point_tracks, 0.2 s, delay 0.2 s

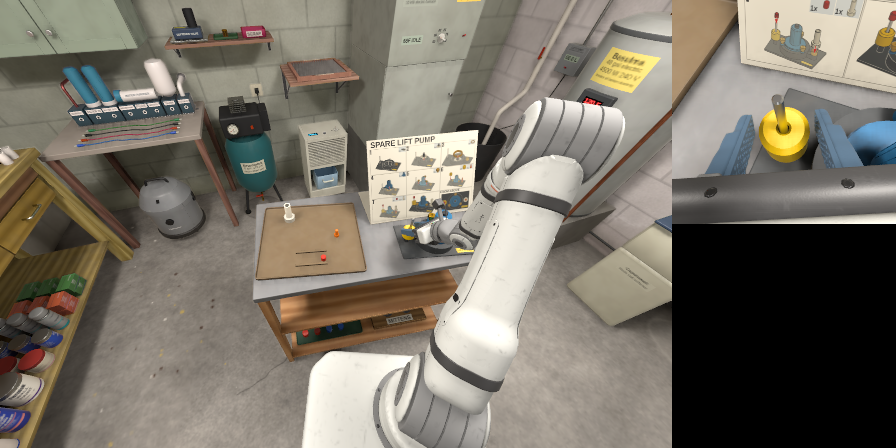R 266 15 862, -39 -6 92, 86 -37 34, 52. Base. Camera 730, 0 -67 -74
0: (436.3, 229.9, 0.752)
1: (402.3, 231.1, 0.850)
2: (417.7, 223.3, 0.874)
base: (0.000, 0.000, 0.000)

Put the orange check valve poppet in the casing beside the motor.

0: (432.7, 215.0, 0.703)
1: (397.0, 218.0, 0.801)
2: (413.5, 210.2, 0.825)
